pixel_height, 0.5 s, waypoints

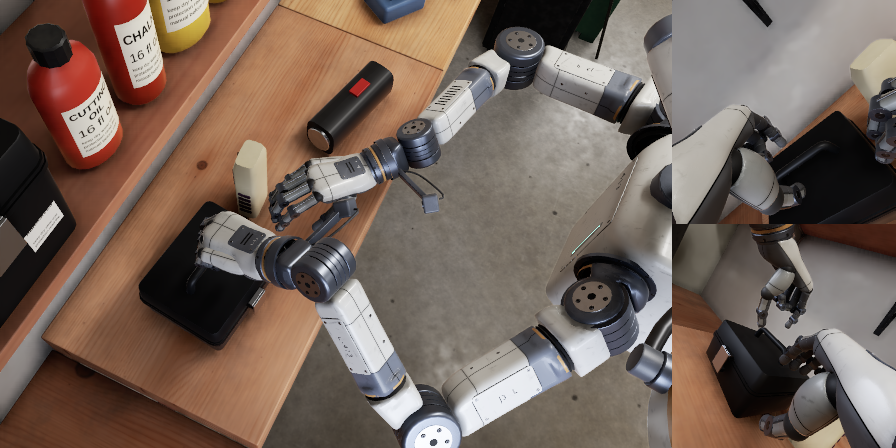R 12 879 453, -55 78 -30, -74 -62 -27, 65, tips 15 7 124, 21 86 125, 4 87 125, -12 87 122, -27 90 109. L -96 832 377, -30 95 10, 80 31 -51, 31, tips 15 -15 124, 15 -79 125, 6 -44 73, -10 -40 65, -22 -40 58. Camera 981, 7 89 46, 100 -8 0

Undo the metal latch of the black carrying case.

R299224102500500500499t500500500i500500500m500500500r500500500 L261276149478551536499t500500500i500500500m500500500r500500501l501501501
